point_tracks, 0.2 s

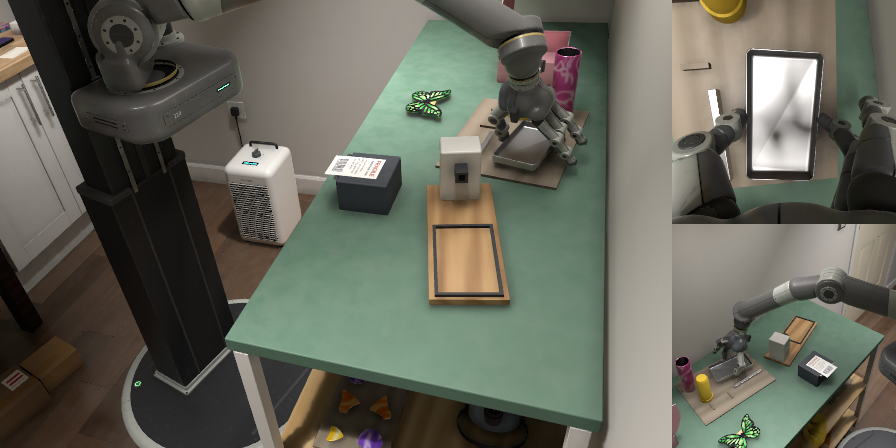R 438 -191 1347, 31 57 76, 80 28 -53, 94, tips 0 -61 176, 30 104 172, 0 56 178, -30 104 172. Base. Camera 750, -10 -79 -60
0: (525.1, 100.2, 1.255)
1: (504.6, 133.6, 1.377)
2: (553.6, 143.9, 1.316)
3: (0.000, -0.061, 0.176)
4: (0.030, 0.104, 0.172)
5: (0.000, 0.056, 0.178)
6: (-0.030, 0.104, 0.172)
base: (0.000, 0.000, 0.000)

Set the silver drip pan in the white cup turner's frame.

0: (524.3, 89.3, 1.236)
1: (508.2, 124.5, 1.354)
2: (550.4, 134.3, 1.298)
3: (0.000, -0.042, 0.175)
4: (0.030, 0.099, 0.174)
5: (0.000, 0.031, 0.175)
6: (-0.030, 0.099, 0.175)
